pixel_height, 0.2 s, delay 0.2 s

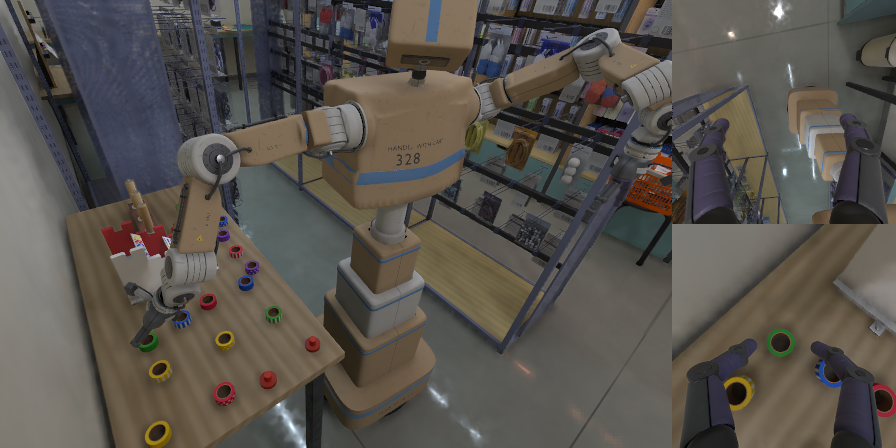R -418 706 497, -56 82 12, 21 0 98, 63, tips 0 -40 146, 0 40 146. L 688 444 694, 0 100 0, -86 0 -50, 126, tips 0 75 146, 0 -74 147. Base. Camera 772, 3 60 80, 100 -5 0

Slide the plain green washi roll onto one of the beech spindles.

R142329058500504501501t500500500i500500500 L603208328500500500500 B500500500
